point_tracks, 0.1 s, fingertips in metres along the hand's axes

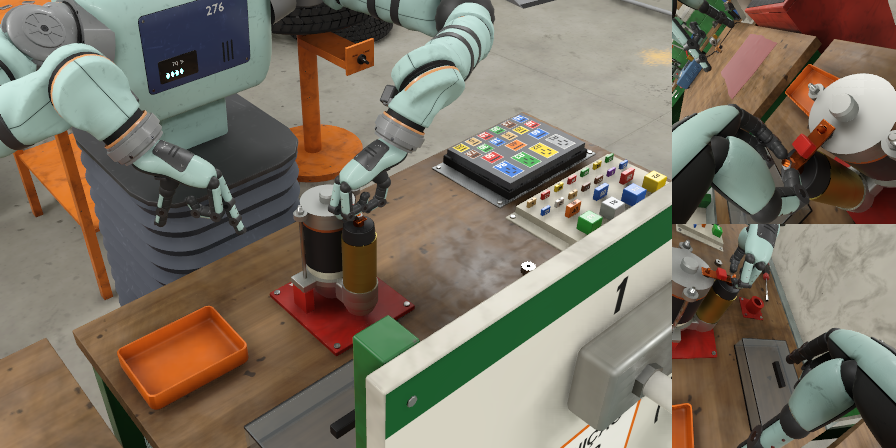R -159 -1 904, 4 80 60, 98 9 -18, 60, tips 13 -11 103, 13 88 104, 5 37 63. L 33 -8 1027, 4 80 60, 83 -36 42, 7, tips 15 -26 90, 15 -53 92, 6 -37 62. Base. Camera 795, -3 -80 -60
0: (183.8, 133.0, 0.832)
1: (167.4, 219.0, 0.911)
2: (232.2, 225.3, 0.897)
3 thumb: (0.013, -0.011, 0.103)
4 index: (0.013, 0.088, 0.104)
5 middle: (0.005, 0.037, 0.063)
10: (357.6, 138.8, 0.955)
11: (367.7, 213.1, 1.033)
12: (351.2, 220.2, 1.022)
13 thumb: (0.015, -0.026, 0.090)
14 index: (0.015, -0.053, 0.092)
15 middle: (0.006, -0.037, 0.062)
base: (0.000, 0.000, 0.000)

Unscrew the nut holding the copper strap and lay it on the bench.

0: (183.4, 133.1, 0.832)
1: (167.1, 219.2, 0.911)
2: (231.8, 225.4, 0.897)
3 thumb: (0.013, -0.010, 0.103)
4 index: (0.013, 0.089, 0.104)
5 middle: (0.005, 0.037, 0.062)
10: (356.0, 139.0, 0.954)
11: (366.9, 215.5, 1.028)
12: (349.3, 218.2, 1.025)
13 thumb: (0.015, -0.029, 0.090)
14 index: (0.016, -0.049, 0.091)
